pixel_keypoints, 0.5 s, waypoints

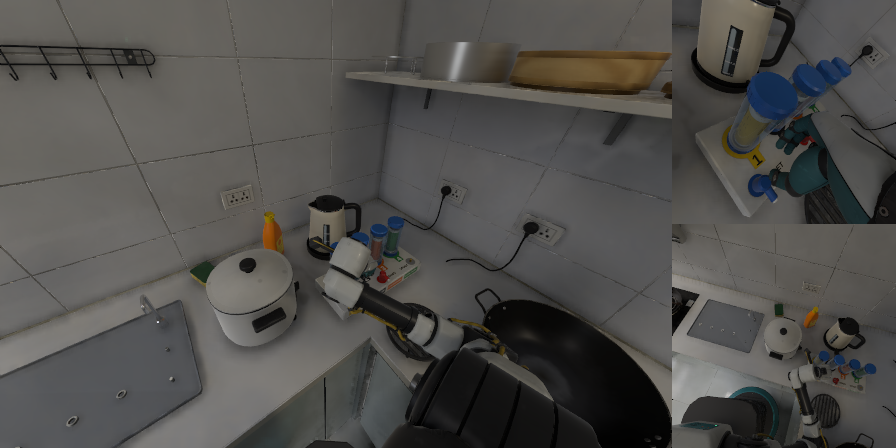R 49 166 709, -10 79 61, 48 -50 72, 28, tips 15 25 125, 24 68 125, 6 68 125, -10 41 66, -21 39 59. Base. Head -45 34. Camera 1466, 2 -81 -58

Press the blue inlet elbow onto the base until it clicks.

R521548507510599502519580511t500500500i500500500m500500500r500500500l500500500 B500500500 E500500
